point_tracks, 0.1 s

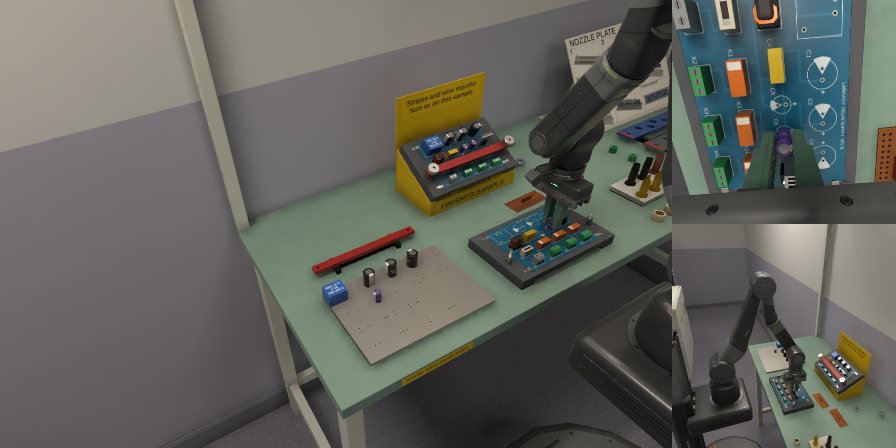R 488 -7 1019, 8 79 61, -47 -51 72, 14. Base. Camera 693, -8 -79 -61
0: (563.4, 174.5, 0.946)
1: (557.6, 223.8, 1.007)
2: (545.2, 216.1, 1.032)
base: (0.000, 0.000, 0.000)

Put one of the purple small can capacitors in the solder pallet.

0: (562.5, 175.5, 0.948)
1: (559.6, 226.4, 1.003)
2: (541.8, 215.3, 1.039)
